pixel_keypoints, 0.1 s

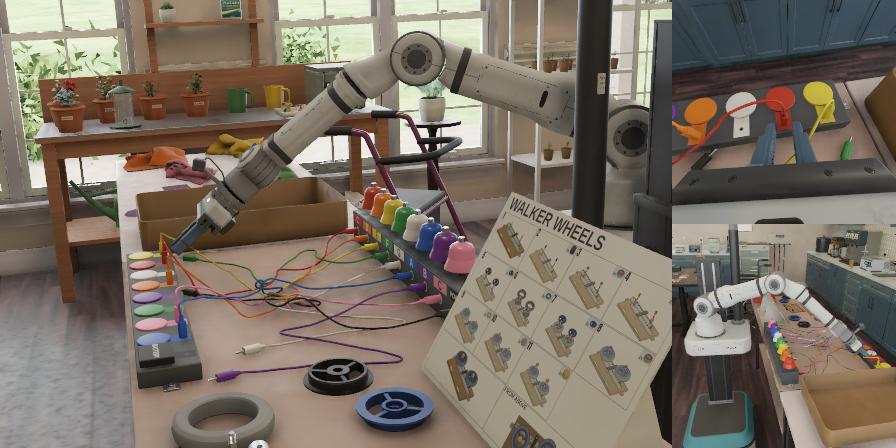R -310 43 1608, -72 69 8, -17 -28 94, 21. Base. Camera 1302, -4 -97 -26

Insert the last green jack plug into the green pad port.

R395444498357518497352500501 B500500500
